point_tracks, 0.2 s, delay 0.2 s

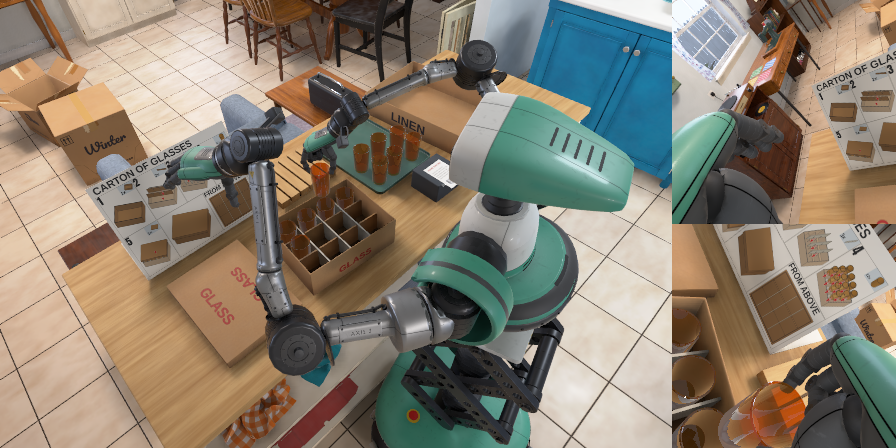R -47 -154 1232, 6 66 75, -99 -7 14, 32, tips 15 14 124, 15 77 125, 7 45 63, -10 43 56, -22 42 51. L -248 -68 839, -20 56 80, 90 42 -7, 96, tips 15 12 123, 21 -106 124, 4 -106 125, -13 -107 122, -28 -104 102. Base. Camera 1029, -5 -66 -75
0: (314.5, 134.1, 1.142)
1: (327.4, 169.2, 1.228)
2: (309.4, 168.1, 1.236)
3: (0.015, 0.014, 0.124)
4: (0.015, 0.077, 0.125)
5: (0.007, 0.045, 0.063)
6: (-0.010, 0.043, 0.056)
7: (-0.022, 0.042, 0.051)
10: (203.7, 144.0, 0.743)
11: (233.1, 200.6, 0.835)
12: (180.1, 175.4, 0.844)
13: (0.015, 0.012, 0.123)
14: (0.021, -0.106, 0.124)
15: (0.004, -0.106, 0.125)
16: (-0.013, -0.107, 0.122)
17: (-0.028, -0.104, 0.102)
base: (0.000, 0.000, 0.000)

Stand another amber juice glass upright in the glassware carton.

0: (305.2, 156.8, 1.084)
1: (316.6, 191.6, 1.172)
2: (303.4, 190.9, 1.177)
3: (0.017, 0.030, 0.122)
4: (0.016, 0.062, 0.122)
6: (-0.010, 0.044, 0.055)
10: (203.9, 144.1, 0.743)
11: (233.3, 200.8, 0.835)
12: (180.3, 175.5, 0.844)
